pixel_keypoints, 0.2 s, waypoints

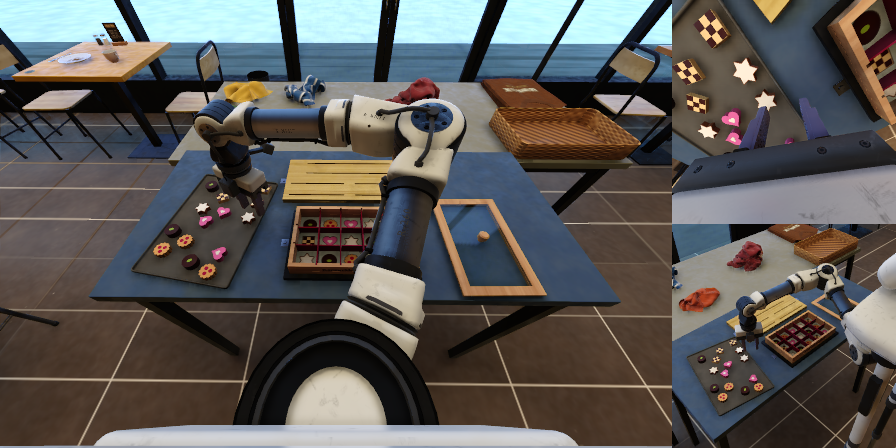R -214 -44 614, 0 62 78, 87 39 -31, 43. Base. Head 0 52. Camera 511, 0 -62 -78

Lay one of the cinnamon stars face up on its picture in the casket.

R393422538401468534416483531
